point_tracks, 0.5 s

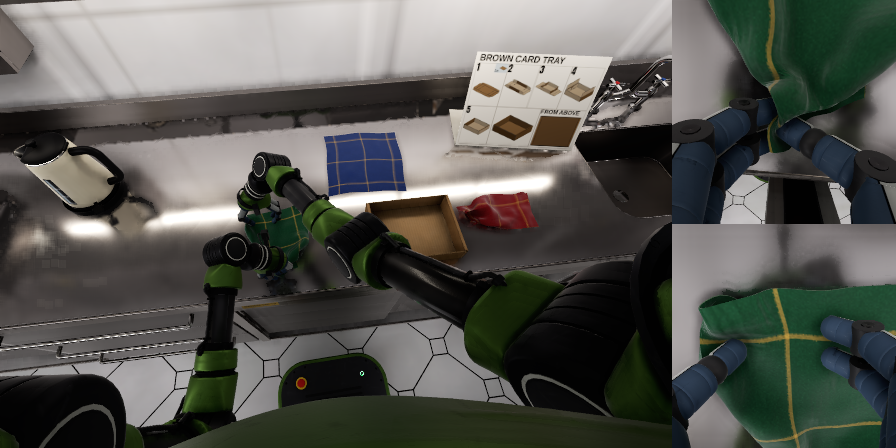R -228 -13 948, 0 48 87, 95 -26 15, 49, tips 0 -34 145, 12 32 146, -12 33 146. L -167 137 860, -1 39 92, 99 -13 7, 0, tips 0 4 142, 12 -6 145, -12 -5 147. Base. Camera 847, 0 -48 -88
0: (252.8, 197.2, 0.843)
1: (250.9, 221.6, 0.943)
2: (272.9, 215.8, 0.953)
3: (0.000, -0.034, 0.145)
4: (0.012, 0.032, 0.146)
5: (-0.012, 0.033, 0.146)
10: (267.9, 259.7, 0.750)
11: (279.5, 271.0, 0.861)
12: (272.4, 272.1, 0.859)
13: (0.000, 0.004, 0.142)
14: (0.012, -0.006, 0.145)
15: (-0.012, -0.005, 0.147)
base: (0.000, 0.000, 0.000)

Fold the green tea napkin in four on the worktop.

0: (254.9, 195.9, 0.838)
1: (252.9, 220.6, 0.938)
2: (275.0, 214.8, 0.947)
3: (0.000, -0.033, 0.145)
4: (0.012, 0.033, 0.146)
5: (-0.012, 0.034, 0.146)
10: (267.9, 259.9, 0.749)
11: (279.5, 271.2, 0.860)
12: (272.4, 272.2, 0.859)
13: (0.000, -0.018, 0.128)
14: (0.012, 0.012, 0.135)
15: (-0.012, 0.018, 0.134)
